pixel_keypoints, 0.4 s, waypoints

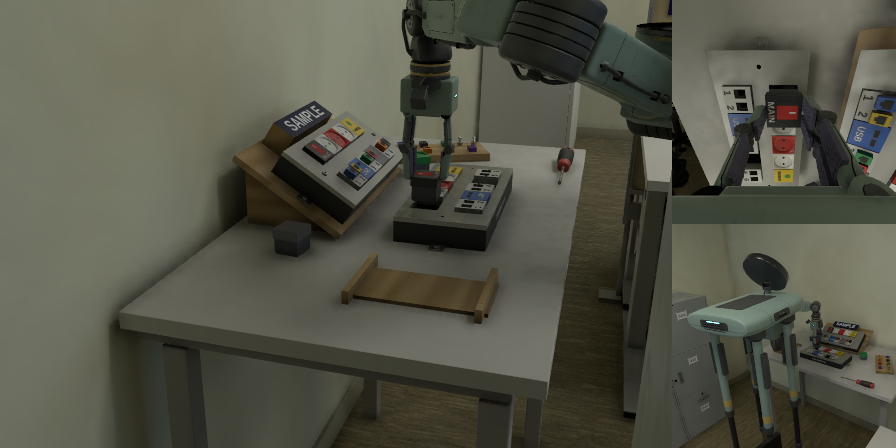R 151 -94 1261, 1 94 35, -94 -10 32, 44. Base. Camera 464, -1 -94 -35

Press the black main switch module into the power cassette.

R592318503606427505575422502 B499500500
